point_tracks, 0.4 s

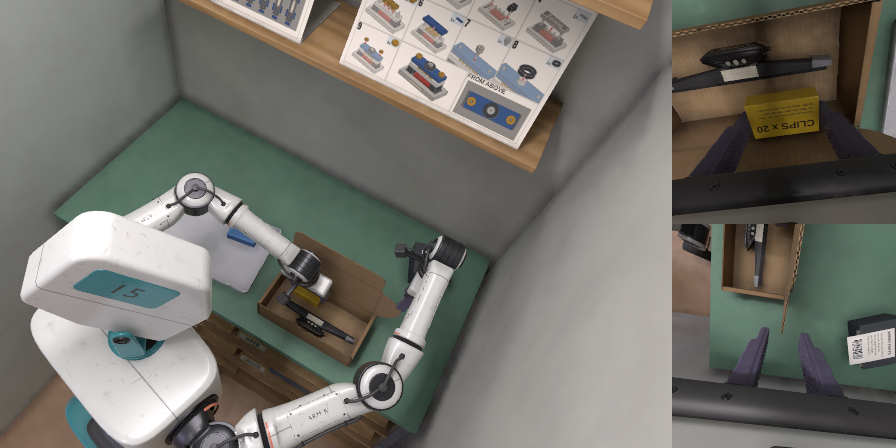R 176 187 1247, -21 49 84, 48 -70 53, 41. L -76 187 1410, -1 34 94, -86 -48 17, 87. Base. Camera 2179, 14 -54 -83
0: (422.5, 278.6, 1.145)
1: (400.2, 307.3, 1.231)
2: (410.0, 288.3, 1.263)
10: (306.3, 278.8, 1.298)
11: (292.2, 279.4, 1.419)
12: (324.5, 298.4, 1.401)
base: (0.000, 0.000, 0.000)

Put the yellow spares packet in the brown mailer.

0: (422.5, 278.7, 1.145)
1: (400.2, 307.3, 1.230)
2: (410.1, 288.4, 1.263)
10: (304.8, 286.4, 1.334)
11: (292.9, 287.0, 1.455)
12: (321.4, 303.8, 1.438)
